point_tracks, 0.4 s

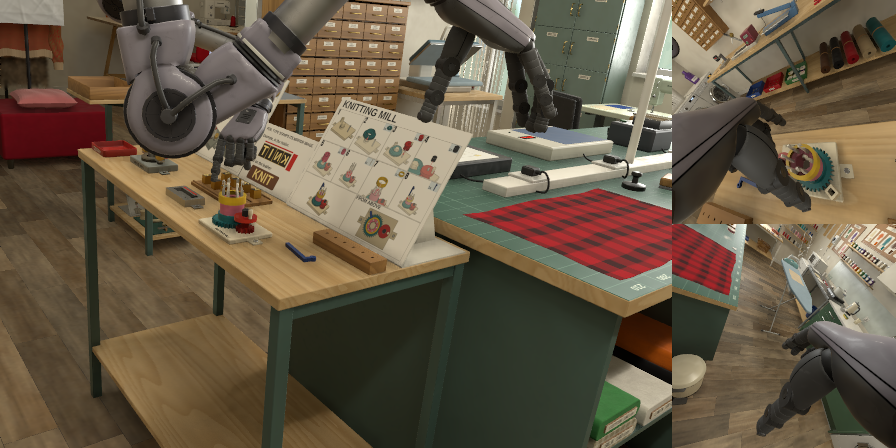R 157 -120 702, -8 94 34, 99 3 15, 96, tips 15 -12 123, 26 105 124, 5 106 125, -16 106 122, -40 102 103. L -218 -113 1351, -10 93 35, 38 -29 88, 71, tips 15 12 123, 26 -104 125, 5 -44 79, -11 -40 70, -27 -36 64. Base. Camera 496, 9 -94 -33
0: (495.9, -0.9, 0.661)
1: (426.7, 110.8, 0.693)
2: (527.1, 117.1, 0.710)
3: (0.015, -0.012, 0.123)
4: (0.026, 0.105, 0.124)
5: (0.005, 0.106, 0.125)
6: (-0.016, 0.106, 0.122)
7: (-0.040, 0.102, 0.103)
10: (234.8, 114.1, 1.309)
11: (243.2, 165.5, 1.391)
12: (220.9, 174.9, 1.312)
13: (0.015, 0.012, 0.123)
14: (0.026, -0.104, 0.125)
15: (0.005, -0.044, 0.079)
16: (-0.011, -0.040, 0.070)
17: (-0.027, -0.036, 0.064)
base: (0.000, 0.000, 0.000)

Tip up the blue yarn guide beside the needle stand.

10: (235.9, 113.8, 1.306)
11: (243.3, 165.7, 1.384)
12: (223.1, 174.1, 1.313)
13: (0.015, 0.004, 0.124)
14: (0.025, -0.097, 0.126)
15: (0.005, -0.043, 0.075)
16: (-0.011, -0.040, 0.066)
17: (-0.027, -0.037, 0.060)
